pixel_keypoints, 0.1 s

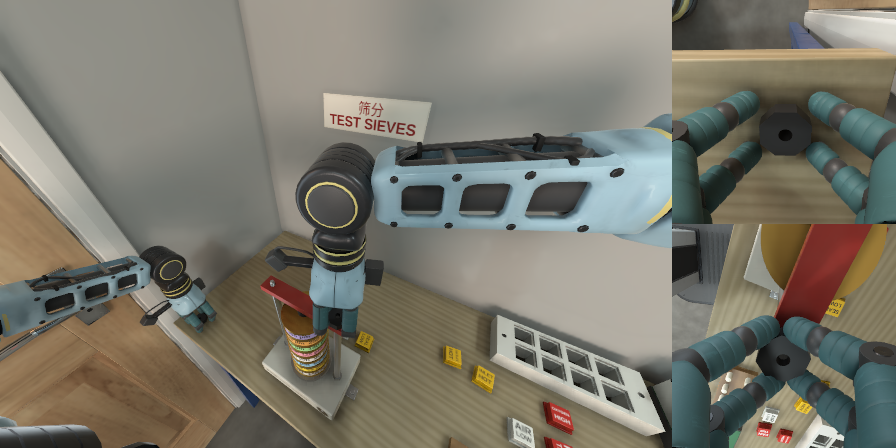R 3 141 343, 0 79 61, 13 -60 79, 2, tips 19 -10 130, 19 8 129, -19 10 129, -19 -7 129. L -376 262 620, 0 79 61, -85 -32 42, 29, tips 19 22 131, 19 -23 131, -19 -23 131, -19 23 131. Base. Camera 601, 0 -79 -61

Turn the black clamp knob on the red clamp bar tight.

R501553497498653475502616519t499488501i500514501m500512501r500485501 L346600500360634497369645503t500495499i500506499m500506499r500494499 B500500500
